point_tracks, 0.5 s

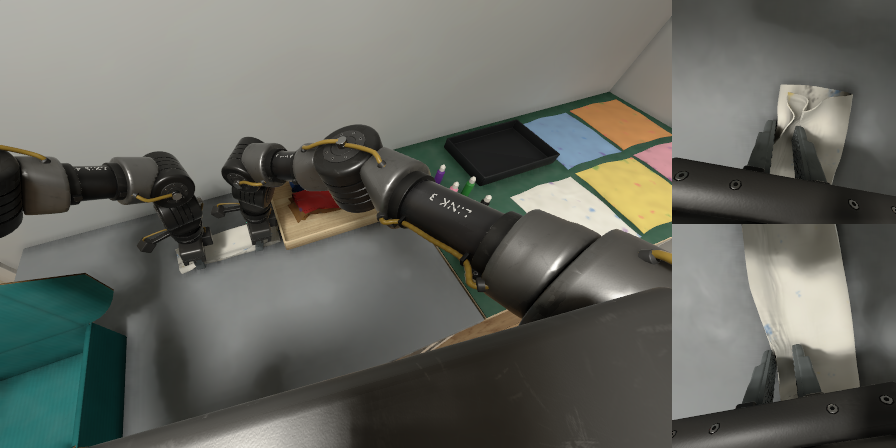R -214 51 768, -17 62 77, -38 -76 53, 21. L -358 95 736, -16 62 77, -38 -76 53, 21. Base. Head -14 55. Camera 674, 0 -57 -82
0: (255.1, 213.2, 0.676)
1: (258.8, 247.5, 0.757)
2: (255.3, 235.6, 0.779)
10: (187.6, 232.4, 0.644)
11: (197.8, 252.9, 0.747)
12: (199.7, 265.8, 0.725)
base: (0.000, 0.000, 0.000)
head: (-0.243, 0.961)

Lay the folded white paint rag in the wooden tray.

0: (254.9, 212.3, 0.679)
1: (258.3, 245.7, 0.761)
2: (255.4, 235.6, 0.780)
10: (187.5, 231.2, 0.647)
11: (197.9, 252.9, 0.748)
12: (199.5, 263.5, 0.730)
